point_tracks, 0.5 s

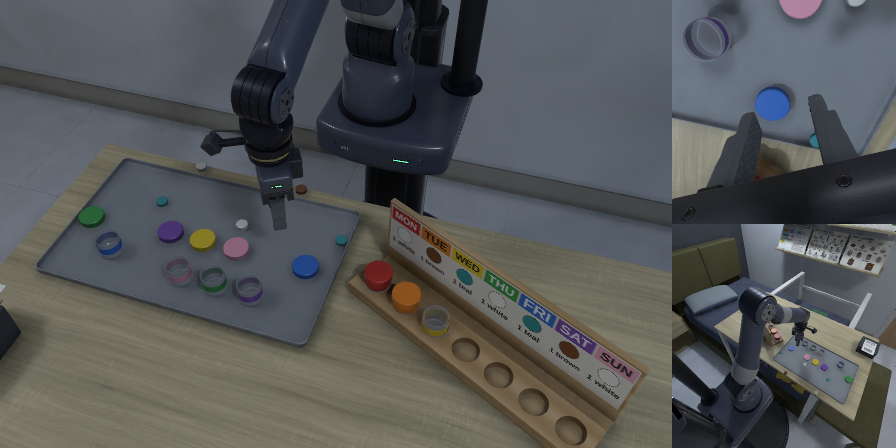R -94 -20 1031, 2 69 73, -22 -71 67, 40. Base. Camera 871, -1 -68 -74
0: (269.0, 153.2, 0.943)
1: (279.1, 223.9, 1.010)
2: (273.3, 197.8, 1.051)
base: (0.000, 0.000, 0.000)

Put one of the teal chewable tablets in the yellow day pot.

0: (201.0, 128.1, 0.995)
1: (214.6, 196.8, 1.062)
2: (211.3, 172.8, 1.103)
